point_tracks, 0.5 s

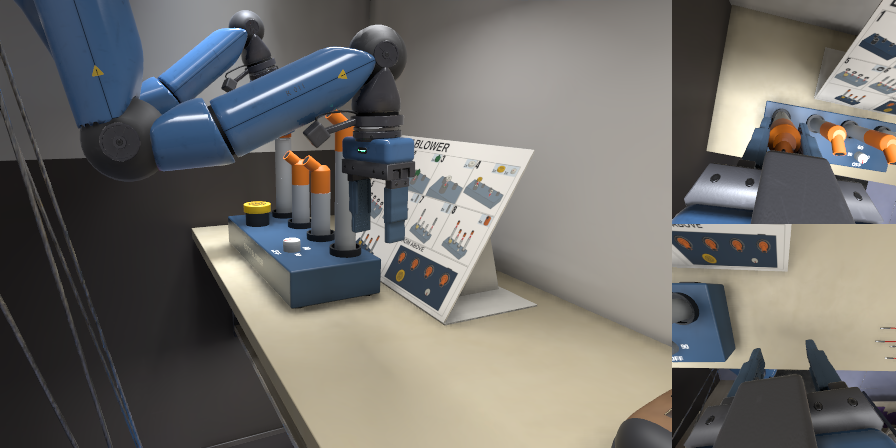R 57 5 668, 2 97 25, 59 19 -79, 60. L -121 -222 1119, 31 87 39, 43 24 -87, 38. Base. Camera 330, 1 -97 -24
0: (376.1, 138.5, 0.638)
1: (358.1, 221.3, 0.699)
2: (396.2, 232.5, 0.636)
10: (263.6, 76.0, 1.072)
11: (287.1, 127.9, 1.094)
12: (278.7, 126.3, 1.144)
base: (0.000, 0.000, 0.000)

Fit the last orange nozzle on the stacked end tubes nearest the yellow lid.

0: (376.1, 138.6, 0.638)
1: (358.1, 221.3, 0.699)
2: (396.2, 232.6, 0.636)
10: (263.4, 78.3, 1.074)
11: (288.5, 130.5, 1.087)
12: (277.2, 128.2, 1.154)
